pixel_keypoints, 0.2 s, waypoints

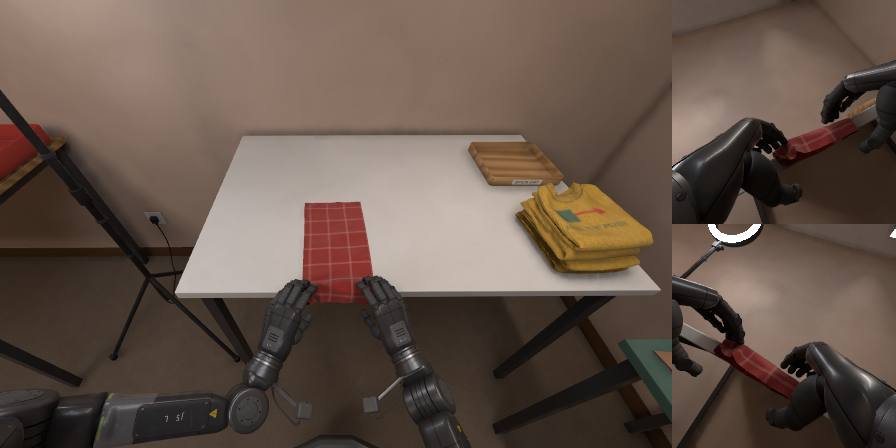R 61 170 643, -40 -25 88, -12 -94 -32, 62, tips 15 9 124, 21 85 126, 4 85 125, -12 86 122, -27 88 109. L -58 176 636, 39 -25 89, -11 94 32, 62, tips 15 -8 124, 21 -85 126, 4 -85 125, -13 -86 122, -27 -88 110. Base. Head 0 42. Camera 1347, 0 -69 -72

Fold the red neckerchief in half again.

R557658505527634502524591506t500500500i500500500m500500500r500500500l500500500 L444665505472639503475596507t500499500i500500500m500500500r500500500l500500500 B500500500 E499500
